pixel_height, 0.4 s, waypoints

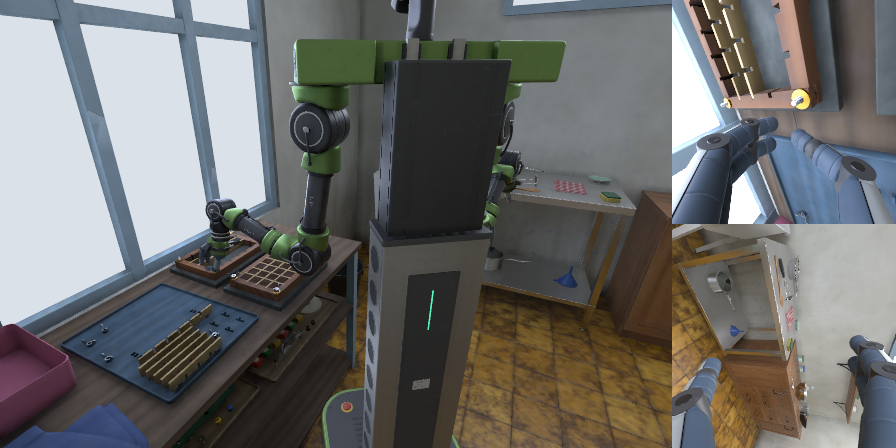R 726 415 1352, 60 28 75, 18 -96 21, 126, tips 0 -75 146, 12 74 147, -12 74 147. L -466 621 1066, -55 78 29, 50 59 -64, 13, tips 0 16 145, 12 -15 147, -12 -15 146. Base. Camera 721, 0 40 92, 100 1 0

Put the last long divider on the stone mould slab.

R513182307i500500500m500500500 L201273099549396477499t500499500i500500500m500500500 B500500500
